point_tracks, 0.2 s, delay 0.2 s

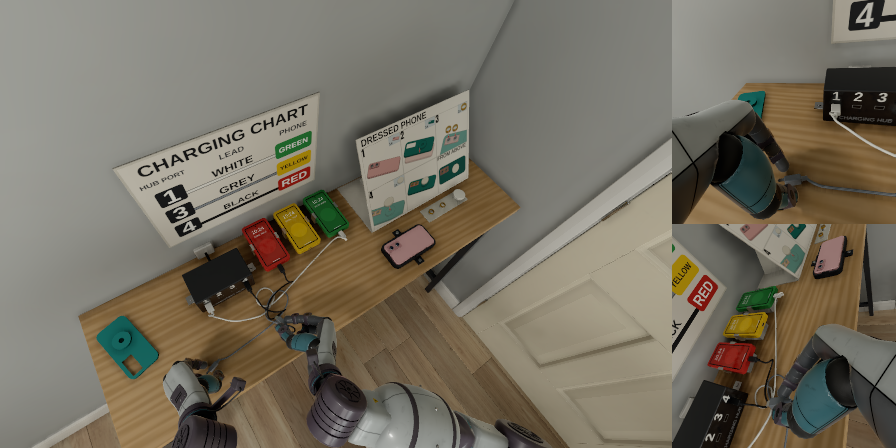R -114 232 803, -81 -12 58, 58 -35 74, 0, tips 21 45 153, 24 73 154, 9 56 79. L -296 341 812, 8 18 98, 90 40 -15, 9, tips 21 -37 154, 24 -79 155, 8 -54 93. Base. Camera 926, 9 -50 -86
0: (327.1, 340.2, 0.734)
1: (282.6, 326.5, 0.796)
2: (288.5, 321.6, 0.811)
3: (0.021, 0.045, 0.153)
4: (0.024, 0.073, 0.154)
5: (0.009, 0.056, 0.079)
10: (181.3, 384.0, 0.695)
11: (212.9, 372.9, 0.810)
12: (202.3, 367.1, 0.814)
13: (0.021, -0.037, 0.154)
14: (0.024, -0.079, 0.155)
15: (0.008, -0.054, 0.093)
base: (0.000, 0.000, 0.000)

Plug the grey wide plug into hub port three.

0: (327.1, 340.3, 0.734)
1: (282.6, 326.6, 0.796)
2: (288.5, 321.7, 0.811)
3: (0.023, 0.054, 0.150)
4: (0.026, 0.063, 0.151)
5: (0.009, 0.055, 0.080)
10: (183.2, 384.8, 0.705)
11: (214.0, 373.6, 0.821)
12: (203.6, 367.9, 0.825)
